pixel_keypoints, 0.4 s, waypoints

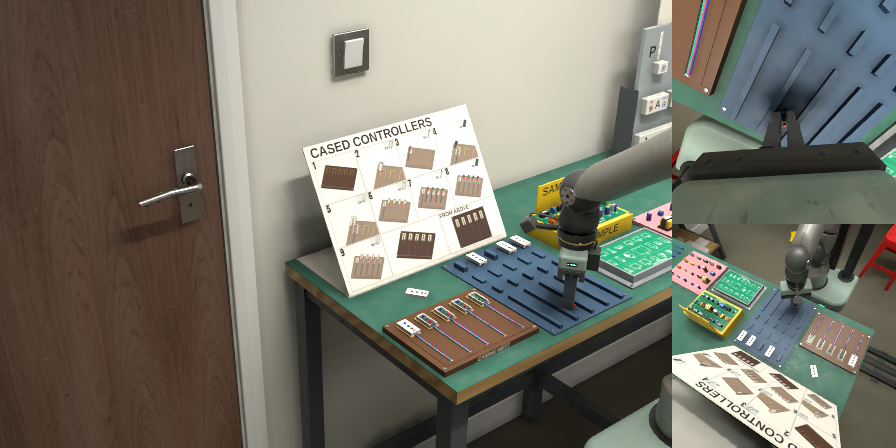R 433 142 1566, 2 89 45, 32 -43 84, 7. Camera 857, -2 -89 -45

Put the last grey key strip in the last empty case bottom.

R737528500729617502730608498
